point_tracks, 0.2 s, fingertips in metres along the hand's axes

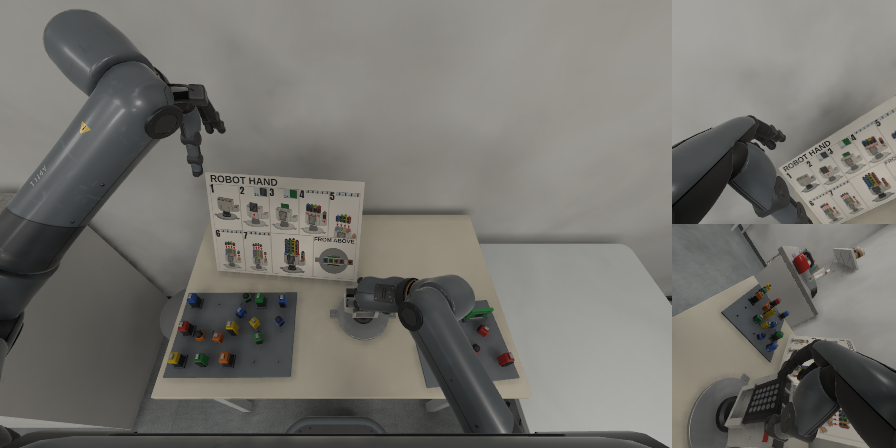R 73 176 675, -1 27 96, -99 -16 3, 33, tips 16 13 124, 26 79 125, 6 45 64, -14 42 56. L -234 -140 533, 0 61 79, 0 79 -61, 96, tips 17 13 122, 29 -106 123, 6 -107 125, -18 -107 121. Base. Head 0 53. Camera 801, 0 -61 -79
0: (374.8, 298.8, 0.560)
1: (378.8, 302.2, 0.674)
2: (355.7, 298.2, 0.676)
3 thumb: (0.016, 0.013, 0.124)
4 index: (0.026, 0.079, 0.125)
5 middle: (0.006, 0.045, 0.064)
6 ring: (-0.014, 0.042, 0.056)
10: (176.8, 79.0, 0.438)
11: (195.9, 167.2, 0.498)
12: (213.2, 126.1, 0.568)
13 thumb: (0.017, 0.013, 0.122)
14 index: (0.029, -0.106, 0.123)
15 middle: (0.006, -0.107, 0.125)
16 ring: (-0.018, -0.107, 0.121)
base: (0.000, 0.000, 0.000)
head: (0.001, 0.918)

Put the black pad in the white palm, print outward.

0: (374.6, 299.7, 0.563)
1: (375.2, 302.3, 0.678)
2: (358.9, 299.5, 0.679)
3 thumb: (0.017, 0.023, 0.123)
4 index: (0.025, 0.068, 0.124)
6 ring: (-0.013, 0.042, 0.056)
